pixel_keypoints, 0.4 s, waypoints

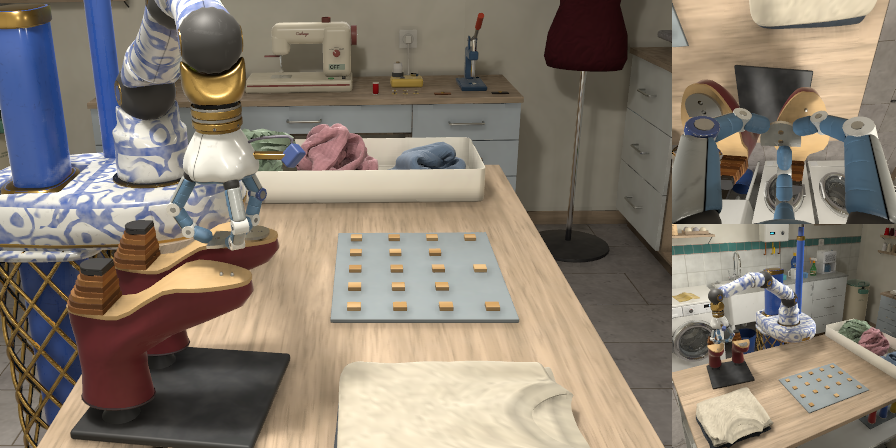R -137 22 991, 2 92 39, -58 33 -74, 32, tips 0 -26 133, 17 10 132, -23 14 133. Base. Camera 637, -2 -93 -36

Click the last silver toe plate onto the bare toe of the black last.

R364417476383547471362562482t500505497i495497497m507496496 B500500500
